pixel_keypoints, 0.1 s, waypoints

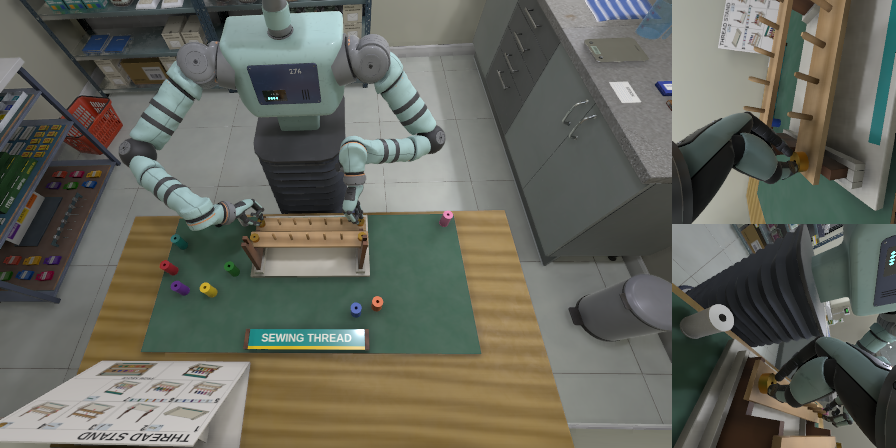R -238 -11 944, 44 55 71, 43 -82 37, 1, tips 13 29 104, 13 48 105, 6 37 62. L 69 -15 929, 41 61 67, 43 -78 45, 1, tips 9 -30 104, 13 -50 105, 6 -36 62. Base. Camera 913, -5 -48 -88

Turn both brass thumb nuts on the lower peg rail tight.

R406448518419497507428491503t501500500i499501500 L516443518527489506518495509t505501500i500500500m500500499 B500500500
